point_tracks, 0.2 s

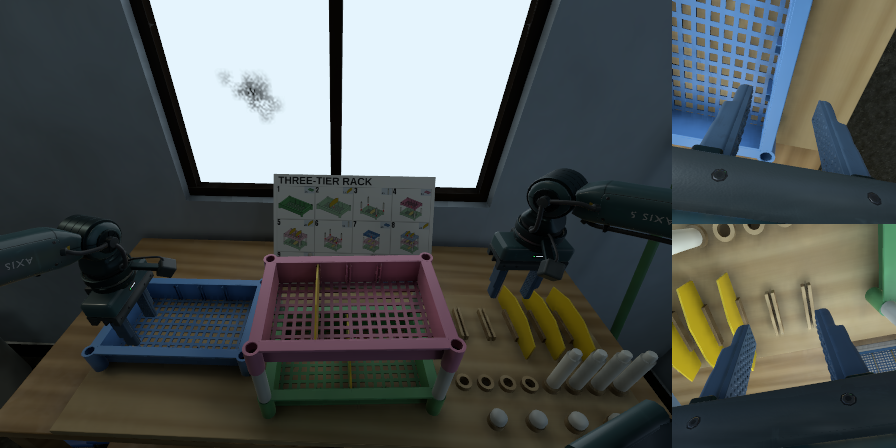R 320 122 595, -1 80 60, -100 -2 1, 50. L -360 186 596, 0 80 60, -3 60 -80, 50. Base. Head -22 37. Camera 665, 0 -80 -60
0: (533.3, 239.1, 0.523)
1: (528.0, 289.9, 0.594)
2: (489.8, 289.1, 0.595)
10: (113.5, 278.7, 0.524)
11: (129.7, 340.9, 0.568)
12: (149.3, 308.6, 0.624)
base: (0.000, 0.000, 0.000)
head: (-0.376, 0.640)

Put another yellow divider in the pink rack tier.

0: (547.5, 247.1, 0.541)
1: (540.9, 295.4, 0.612)
2: (503.6, 294.5, 0.613)
10: (113.6, 278.7, 0.524)
11: (129.8, 341.0, 0.568)
12: (149.4, 308.6, 0.624)
